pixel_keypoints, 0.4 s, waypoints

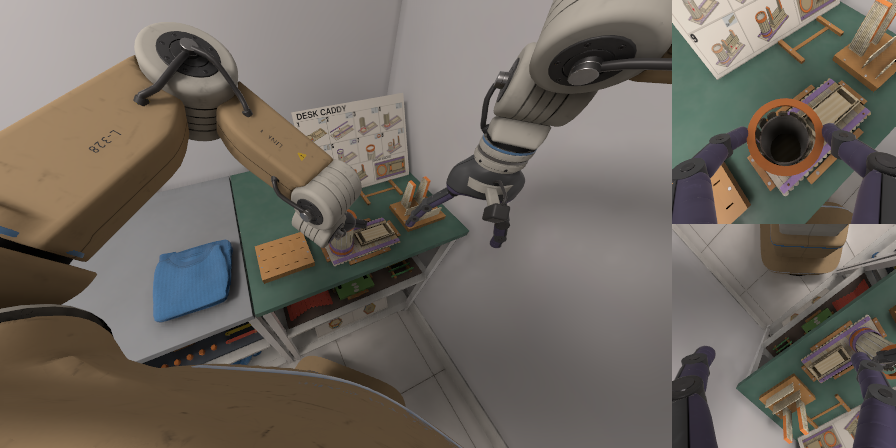R 211 12 406, 0 64 77, -95 -24 21, 126, tips 0 -74 146, 0 74 147. L 17 -13 593, 19 -4 98, 96 21 -18, 67, tips 0 43 146, 0 -40 146. Base. Head 19 50. Camera 587, 0 -64 -77

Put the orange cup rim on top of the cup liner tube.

R648430500658524500574494500i500500500 L496492503518495505492487500t500491499i500514498 B500500500 E500500
